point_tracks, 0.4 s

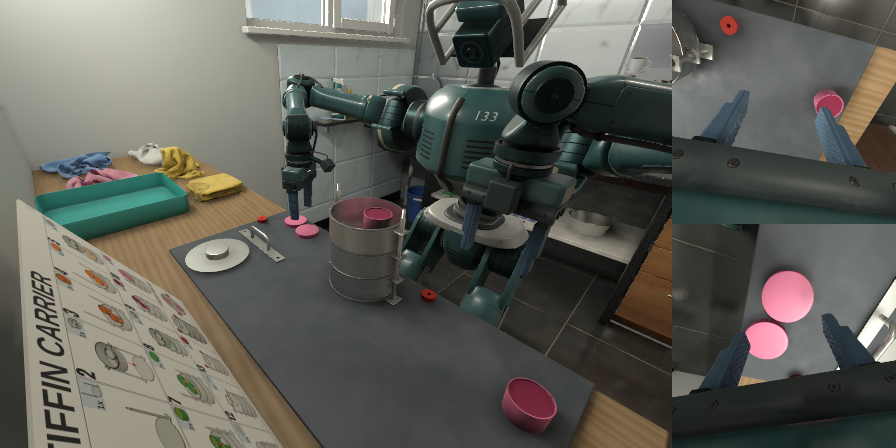R -92 -41 841, -1 89 46, -31 44 -84, 77. L 224 40 443, -2 88 48, 67 36 -65, 71. Base. Camera 433, 1 -88 -47
0: (298.7, 163.6, 0.785)
1: (307.5, 200.6, 0.882)
2: (292.9, 215.0, 0.800)
10: (519.4, 169.1, 0.386)
11: (528.6, 265.8, 0.414)
12: (464.2, 238.4, 0.473)
base: (0.000, 0.000, 0.000)

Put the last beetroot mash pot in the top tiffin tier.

0: (298.6, 163.5, 0.785)
1: (307.4, 200.6, 0.882)
2: (292.8, 214.9, 0.800)
10: (582.0, 227.2, 0.320)
11: (588.9, 338.1, 0.347)
12: (504.8, 296.1, 0.406)
